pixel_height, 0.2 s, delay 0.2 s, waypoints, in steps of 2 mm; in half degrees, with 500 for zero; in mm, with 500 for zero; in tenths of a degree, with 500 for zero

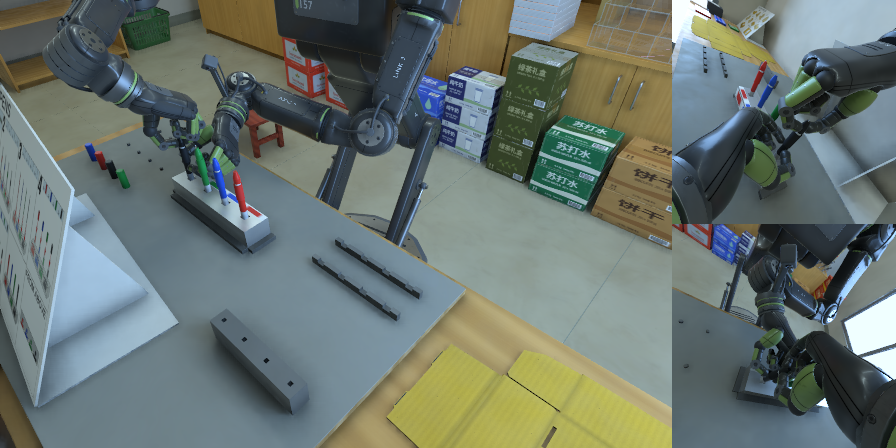R -289 418 693, 0 100 0, 85 -1 53, 0, tips 17 35 106, 19 57 108, 6 44 63, -10 41 57, -22 41 52. L -296 463 691, -74 38 -55, -60 0 80, 4, tips 18 -33 106, 18 -61 108, 6 -43 74, -10 -40 66, -21 -39 60. Base. Camera 1361, -2 66 75, 100 3 0

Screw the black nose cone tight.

R182147471499500500499t501511494i502488494m500500501r500501499l500500500 L184168449500501498499t500502500i501504500m500500500r500500500l500500500 B500500500
